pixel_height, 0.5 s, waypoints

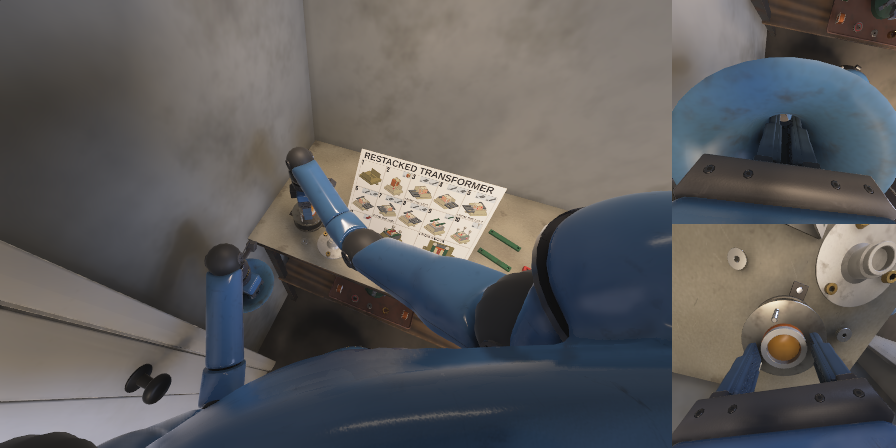R -101 725 535, 0 100 0, 13 0 -99, 66. L -249 745 240, 0 100 0, 92 0 -40, 13. Base. Head -17 57. Camera 798, 0 84 54, 100 0 0

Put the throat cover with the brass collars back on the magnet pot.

R306202105500503500500 L251291054500500500505 B500500500
